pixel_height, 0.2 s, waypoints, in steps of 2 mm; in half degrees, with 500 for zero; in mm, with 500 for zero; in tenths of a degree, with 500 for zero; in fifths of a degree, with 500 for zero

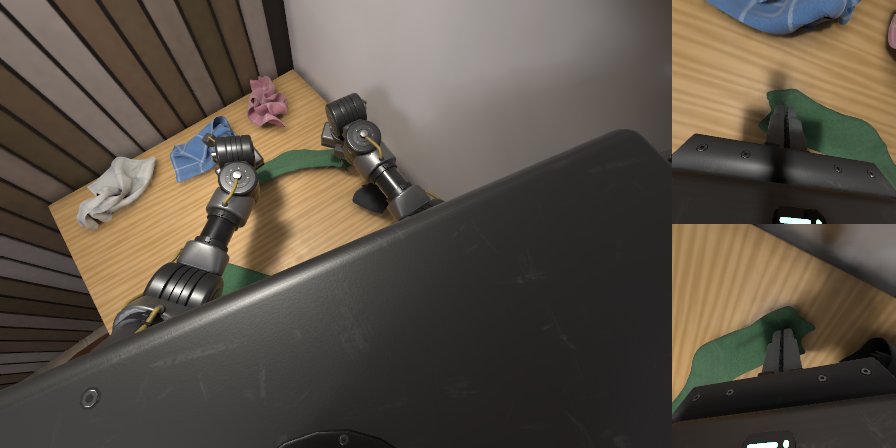R 20 714 506, -1 98 20, 97 6 -24, 2. L -258 713 432, -23 93 29, 75 -2 66, 4. Base. Head -24 68. Camera 1572, 0 93 38, 100 0 0

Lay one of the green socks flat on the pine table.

R335149459513512517499 L235170459507504500497 B500500499
